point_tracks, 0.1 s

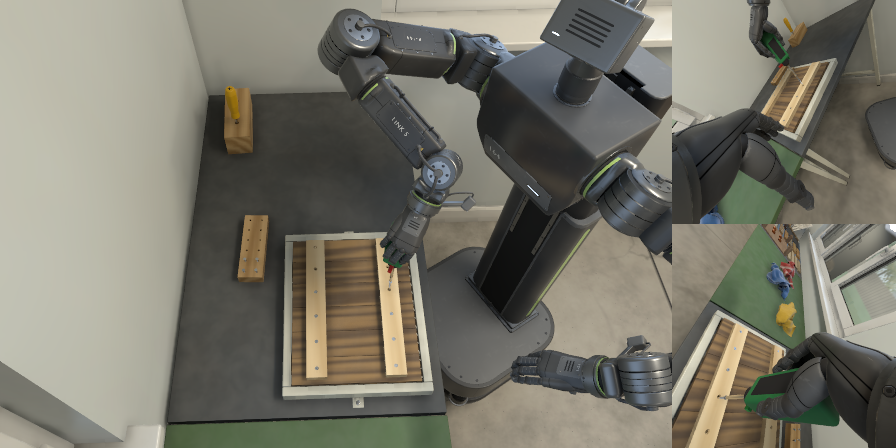R 131 60 1108, -20 45 87, -40 78 -49, 37, tips 17 2 104, 20 51 108, 2 52 108, -12 51 103, -28 44 93. L 374 273 984, 0 54 84, 88 40 -26, 81, tips 13 10 103, 18 -89 104, 3 -90 105, -11 -90 102, -24 -88 86. Base. Camera 1993, 0 -54 -84
0: (419.8, 226.7, 1.003)
1: (404.9, 241.7, 1.122)
2: (395.1, 264.4, 1.094)
3: (0.017, 0.002, 0.104)
4: (0.020, 0.051, 0.108)
5: (0.002, 0.052, 0.108)
6: (-0.012, 0.051, 0.103)
7: (-0.028, 0.044, 0.093)
10: (568.4, 352.8, 0.883)
11: (572.5, 389.1, 0.972)
12: (517.3, 362.9, 0.997)
13: (0.013, 0.010, 0.103)
14: (0.018, -0.089, 0.104)
15: (0.003, -0.090, 0.105)
16: (-0.011, -0.090, 0.102)
17: (-0.024, -0.088, 0.086)
base: (0.000, 0.000, 0.000)

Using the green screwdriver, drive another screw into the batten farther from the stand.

0: (419.6, 227.9, 1.004)
1: (403.4, 245.6, 1.119)
2: (396.2, 262.4, 1.099)
3: (0.019, 0.016, 0.103)
4: (0.018, 0.040, 0.104)
5: (0.003, 0.046, 0.106)
6: (-0.011, 0.045, 0.101)
7: (-0.022, 0.044, 0.092)
10: (568.4, 352.7, 0.883)
11: (572.5, 389.1, 0.972)
12: (517.3, 362.8, 0.997)
